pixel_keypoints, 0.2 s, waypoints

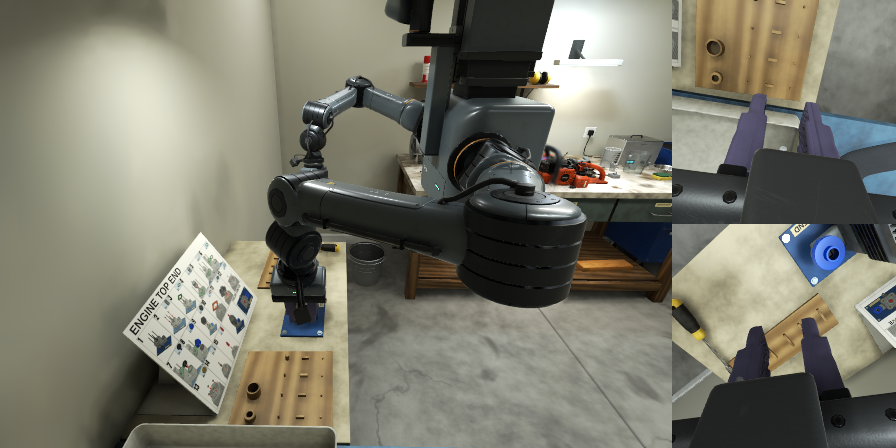R -74 -70 1133, 0 95 31, -46 27 -85, 30. L -66 180 669, 0 74 68, 100 1 -1, 30. Base. Camera 772, 0 -89 -46

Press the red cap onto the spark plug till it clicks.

R480410541486459531475462542 L462576500479632500454632500 B500500500
